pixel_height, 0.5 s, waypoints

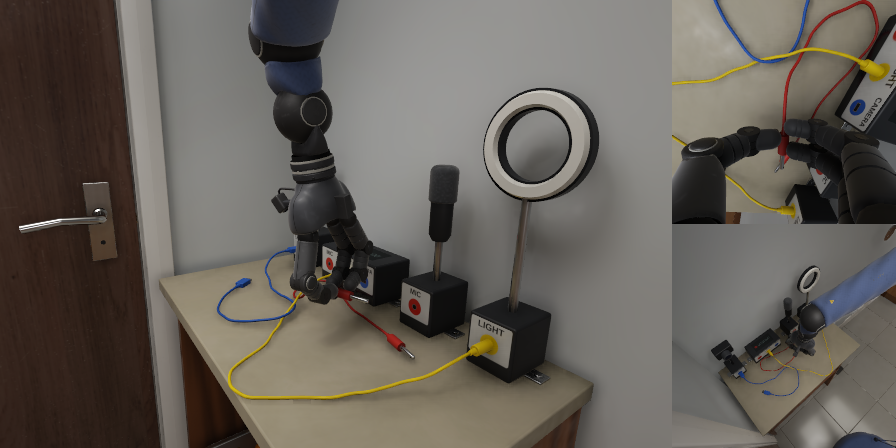R 6 238 550, 19 98 7, 59 -17 79, 4, tips 0 -15 159, 15 9 160, -15 14 160. Base. Camera 304, 0 23 97, 100 -2 0

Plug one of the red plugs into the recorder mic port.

R309275065504433498496t500511493i500491495m500490495 B500500500
